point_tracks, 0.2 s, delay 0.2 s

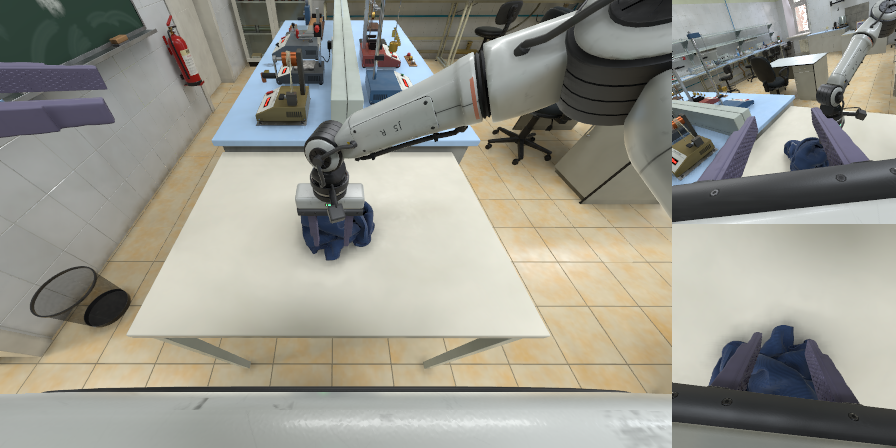R -11 39 553, 0 62 79, -100 0 0, 61. L -281 -150 258, 81 -34 48, 56 70 -44, 76. Base. Head 0 52. Camera 1357, 0 -62 -79
0: (329.5, 205.8, 0.459)
1: (347.0, 238.8, 0.553)
2: (314.1, 238.8, 0.553)
10: (-88.9, 99.8, 0.200)
11: (94.3, 112.6, 0.237)
12: (88.1, 75.5, 0.279)
base: (0.000, 0.000, 0.000)
head: (0.000, 0.908)

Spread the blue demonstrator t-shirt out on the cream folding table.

0: (329.7, 211.2, 0.474)
1: (346.6, 242.4, 0.568)
2: (314.6, 242.3, 0.568)
10: (-89.0, 99.6, 0.199)
11: (94.4, 112.7, 0.236)
12: (88.1, 75.3, 0.279)
